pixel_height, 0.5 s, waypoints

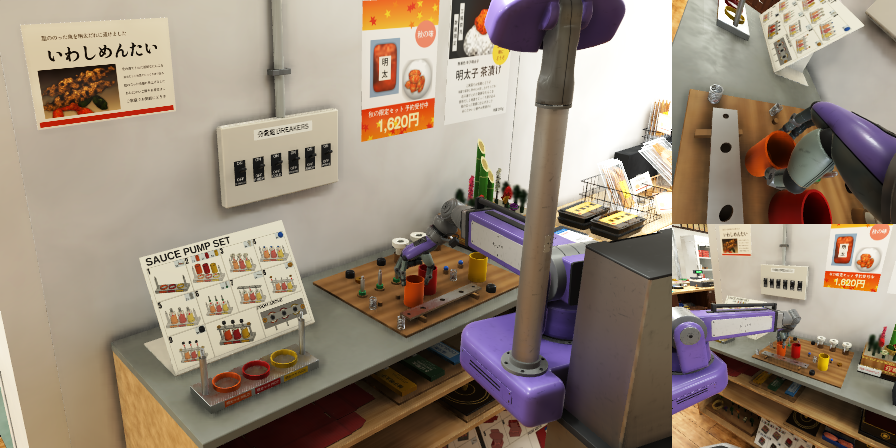R 221 841 1730, 0 100 0, -100 0 0, 48, tips 15 14 122, 24 77 123, 6 76 123, -8 29 70, -16 30 60. Base. Camera 925, 0 36 93, 100 0 0

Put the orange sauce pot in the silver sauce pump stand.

R403268128500497500485t502528493i499483498m500484495r500499494l500500498 B500500500
